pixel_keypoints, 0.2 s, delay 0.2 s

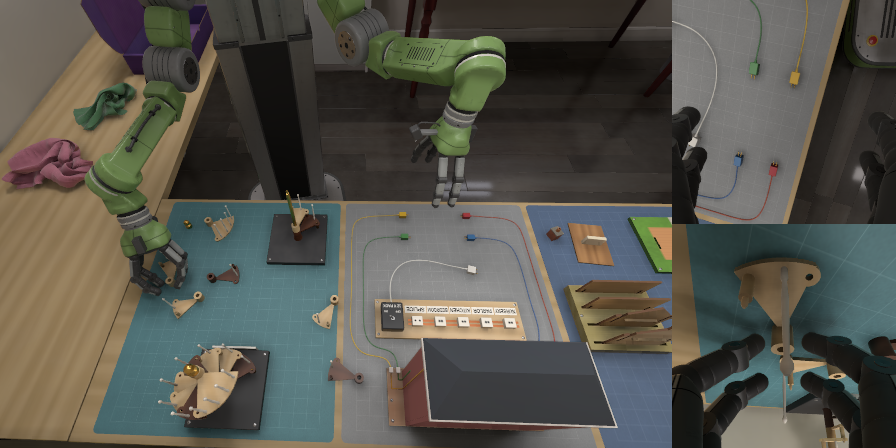R -380 132 765, 21 89 41, 94 -30 16, 28, tips 18 -22 146, 18 22 147, -18 21 146, -18 -22 147. L 219 -104 766, -11 66 75, -16 -75 64, 126, tips 18 74 147, 18 -74 147, -18 -74 147, -18 74 147. Base. Camera 734, -3 -54 -84

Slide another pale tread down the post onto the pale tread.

R309518500324591500341581499t500505500i500495500m500495500r500505500 L614363500 B500500500
